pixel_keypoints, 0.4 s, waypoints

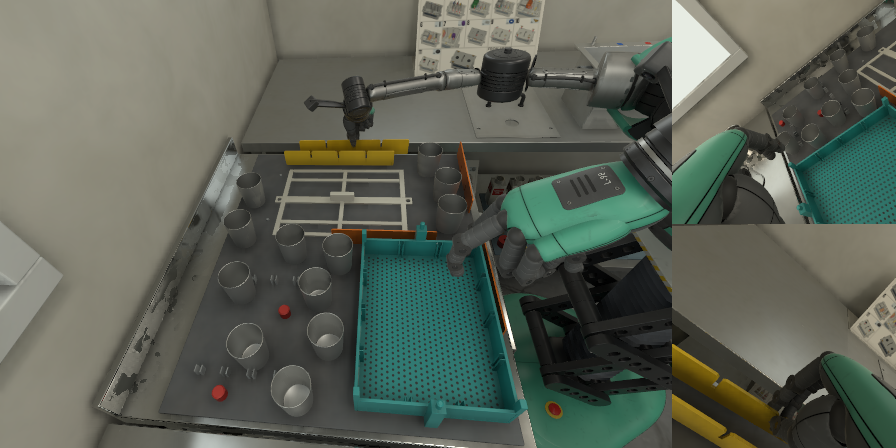R 48 -231 954, 7 63 78, 7 -78 62, 0, tips 15 40 124, 25 52 126, 6 53 125, -10 40 60, -21 40 55. L 189 40 367, 7 66 74, 99 2 -11, 96, tips 15 12 123, 23 -106 124, 6 -106 125, -10 -40 66, -21 -39 60. Base. Camera 624, -7 -66 -74

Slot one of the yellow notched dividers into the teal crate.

R515269438516339444516333445t502517493i497491496m499492496r500501496l500500498 L728434476738567482622562482t500500500i499500500m500500500r500500500l501501501 B500500500
